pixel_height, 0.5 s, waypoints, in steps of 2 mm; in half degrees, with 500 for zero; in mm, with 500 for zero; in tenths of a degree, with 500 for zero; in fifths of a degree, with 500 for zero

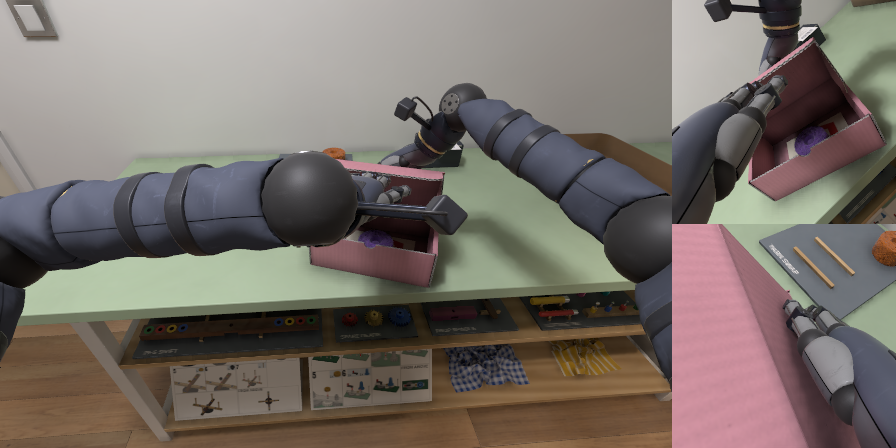R 96 357 539, -21 90 -39, -51 24 83, 29, tips 55 104 74, 27 143 97, 4 153 102, -18 145 97, -40 123 85. L 46 291 357, 14 96 26, -23 28 -93, 30, tips 57 -103 75, 27 -143 97, 5 -153 102, -18 -145 98, -40 -123 85. Base. Head -3 36. Camera 1268, 0 59 80, 100 0 0

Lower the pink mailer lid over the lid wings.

R385208455500503500501t500500501m501500500r501499501l500499501 L365235490500504500499t499499500i500500500m499500500r500500500l500501501 B500500500
